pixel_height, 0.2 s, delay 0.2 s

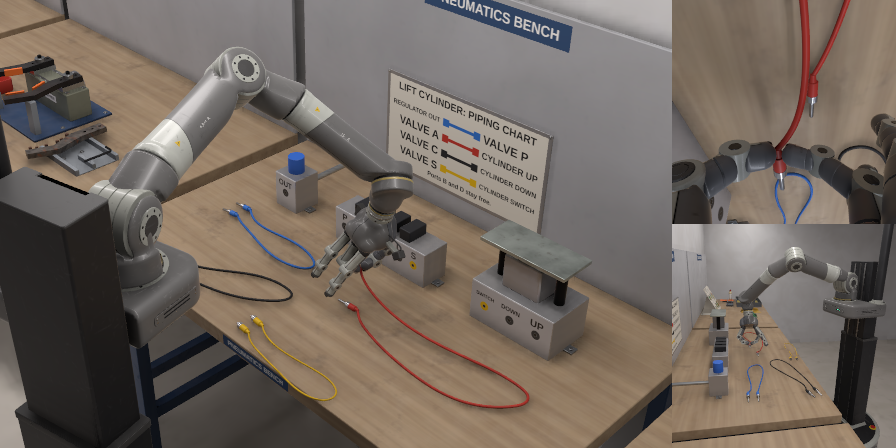R 50 1322 1846, -24 95 18, -82 -10 -57, 5, tips 0 -20 160, 30 96 176, 0 8 162, -30 94 177. Base. Camera 1401, 0 54 84, 100 0 0

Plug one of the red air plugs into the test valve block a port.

R348259087498533498495t500517489i500499500m500474481r500500500 B500500500
